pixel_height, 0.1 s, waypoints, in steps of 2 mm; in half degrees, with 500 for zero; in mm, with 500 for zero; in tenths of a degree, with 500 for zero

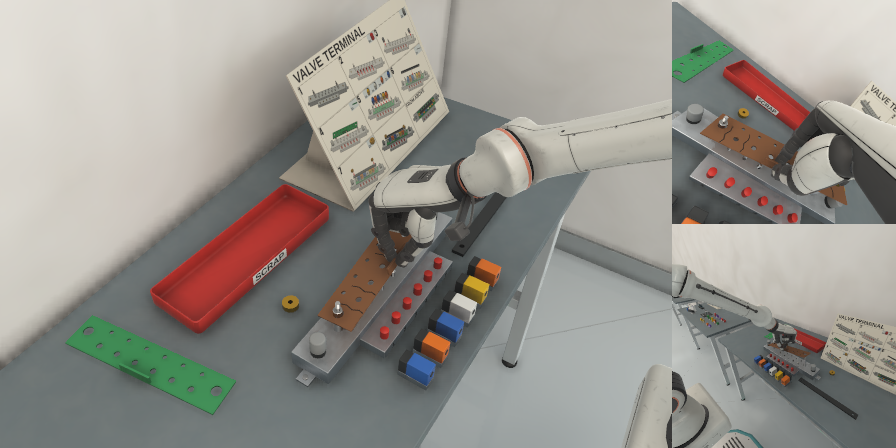R 91 760 719, -4 100 3, -82 -5 57, 0, tips 22 57 176, 23 76 178, 9 64 90, -14 60 80, -31 59 72. Base. Camera 1695, -1 69 72, 100 1 0

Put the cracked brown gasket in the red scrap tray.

R399243477488501508500t505528489i505472487m500500500r500500500l501499502 B500500499
